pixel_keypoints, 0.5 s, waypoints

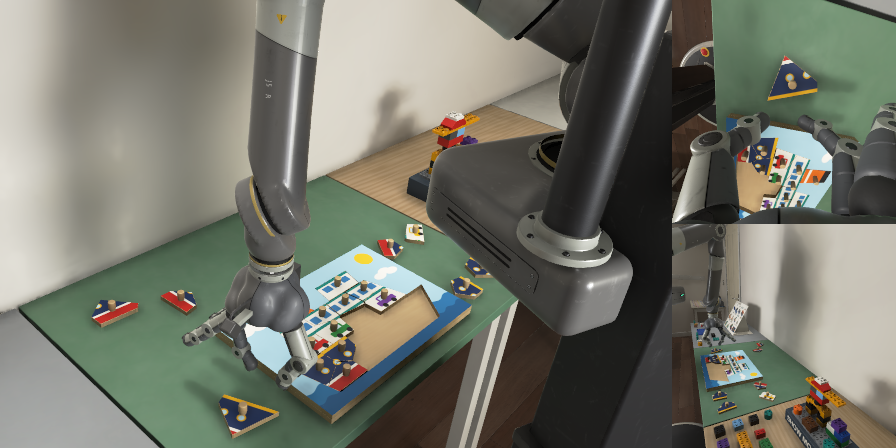R -102 210 995, -8 85 52, -85 -34 41, 37, tips 0 -31 175, 30 122 159, 0 29 178, -30 122 160. Base. Camera 782, 9 -85 -52

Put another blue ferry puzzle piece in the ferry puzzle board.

R408648483421756484393731484t500500500i500503497m500500500r500504496 B500500501
